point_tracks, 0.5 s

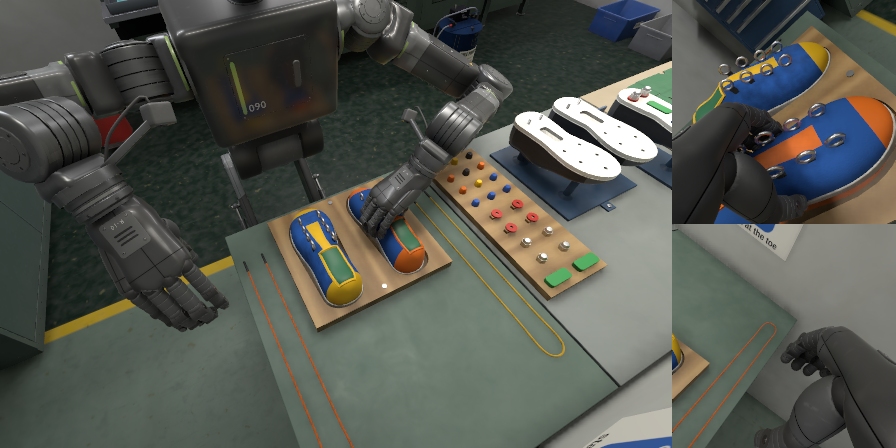R -175 73 435, 18 51 84, 59 62 -51, 75, tips 15 2 124, 21 92 125, 4 92 125, -13 92 122, -27 93 108. L 105 -13 698, 4 62 78, 91 -35 24, 57, tips 13 -13 124, 20 -86 125, 4 -84 125, -13 -85 121, -28 -83 109. Base. Camera 604, -4 -60 -80
0: (140.2, 234.2, 0.335)
1: (188.6, 254.1, 0.460)
2: (216.8, 305.5, 0.411)
3: (0.015, 0.002, 0.124)
4: (0.021, 0.092, 0.125)
5: (0.004, 0.092, 0.125)
6: (-0.013, 0.092, 0.122)
7: (-0.027, 0.093, 0.108)
10: (390.1, 175.0, 0.604)
11: (400.4, 210.6, 0.707)
12: (368.6, 223.3, 0.689)
13: (0.013, -0.013, 0.124)
14: (0.020, -0.086, 0.125)
15: (0.004, -0.084, 0.125)
16: (-0.013, -0.085, 0.121)
17: (-0.028, -0.083, 0.109)
base: (0.000, 0.000, 0.000)

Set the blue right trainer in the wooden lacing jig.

0: (140.8, 234.5, 0.335)
1: (189.0, 254.2, 0.460)
2: (217.3, 305.8, 0.411)
3: (0.015, 0.001, 0.125)
6: (-0.013, 0.093, 0.122)
7: (-0.027, 0.094, 0.107)
10: (390.7, 174.9, 0.604)
11: (397.7, 211.7, 0.706)
12: (372.1, 221.8, 0.691)
13: (0.015, -0.051, 0.114)
14: (0.021, -0.063, 0.123)
15: (0.005, -0.072, 0.123)
16: (-0.012, -0.078, 0.121)
17: (-0.028, -0.080, 0.109)
